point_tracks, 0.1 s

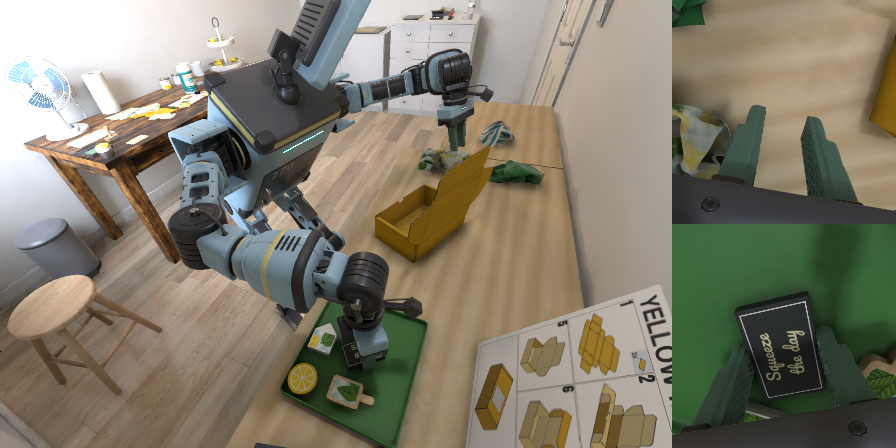R 53 246 590, 6 76 65, 27 61 -74, 47. L 367 -239 908, 25 85 47, -76 47 -45, 28. Base. Camera 594, -7 -75 -66
0: (362.4, 314.2, 0.512)
1: (356.8, 333.5, 0.615)
2: (368.3, 365.1, 0.565)
10: (454.5, 102.5, 0.852)
11: (452.1, 146.6, 0.898)
12: (461.4, 140.9, 0.919)
base: (0.000, 0.000, 0.000)

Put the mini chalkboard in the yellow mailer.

0: (362.4, 314.2, 0.512)
1: (357.6, 335.7, 0.611)
2: (367.3, 362.6, 0.569)
